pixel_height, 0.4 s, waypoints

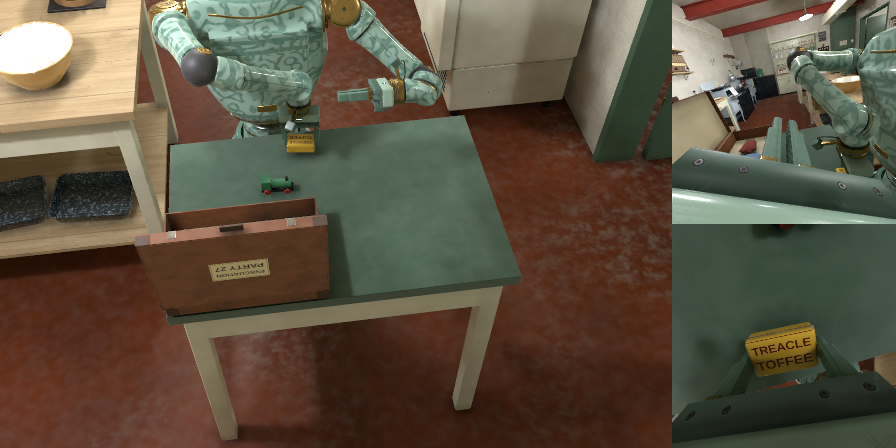R -131 1502 1567, -1 100 -1, -100 -1 0, 80. L -7 1223 1436, -99 0 -12, -11 42 90, 8. Base. Camera 1542, -1 77 64, 100 2 0

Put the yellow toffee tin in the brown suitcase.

R298132076500499500496 L342096319500500500501 B500500500
